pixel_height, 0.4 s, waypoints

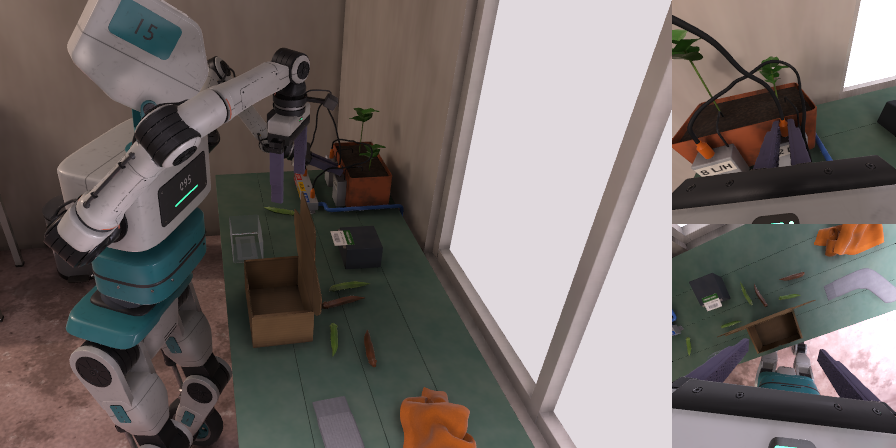R -68 622 1123, 0 100 0, -28 0 -96, 128. L 63 928 1780, 92 39 5, 5 0 -100, 14. Base. Camera 1052, 3 54 84, 100 -6 0

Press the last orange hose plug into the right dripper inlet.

R288181431 L337174104499500505486 B500500500
